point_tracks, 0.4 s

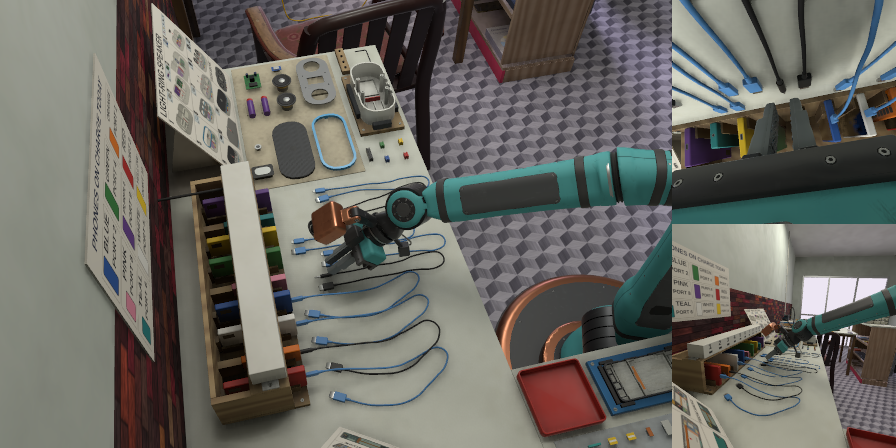R -7 87 1265, -70 55 46, 23 78 -58, 15. Camera 1964, -3 -59 -81
0: (372.2, 233.4, 1.209)
1: (330.0, 256.8, 1.275)
2: (333.7, 270.2, 1.255)

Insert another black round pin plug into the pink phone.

0: (367.1, 241.8, 1.228)
1: (325.9, 264.2, 1.294)
2: (329.4, 277.5, 1.274)
